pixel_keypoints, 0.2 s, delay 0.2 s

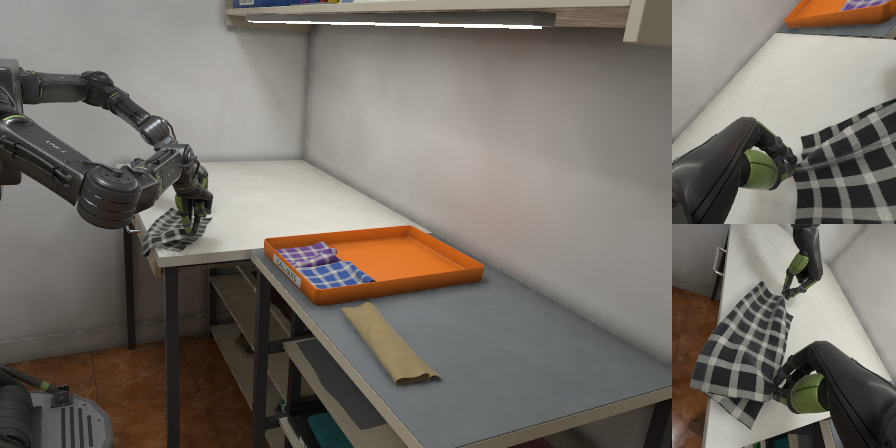R -365 10 1430, -5 95 29, 12 -29 95, 0, tips 14 40 125, 23 57 125, 4 52 127, -10 43 56, -22 42 51. L -410 -67 1657, -7 95 30, -97 1 -25, 0, tips 15 -41 125, 25 -51 126, 6 -47 123, -10 -43 56, -22 -42 51. Base. Camera 1318, 7 -95 -30

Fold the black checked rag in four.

R350423495350495495353492495t503523490i499489496m501488493r500500500l500500500 L355393494349455493360455495t502478491i496512495m499506497r500500500l500500500 B500500500
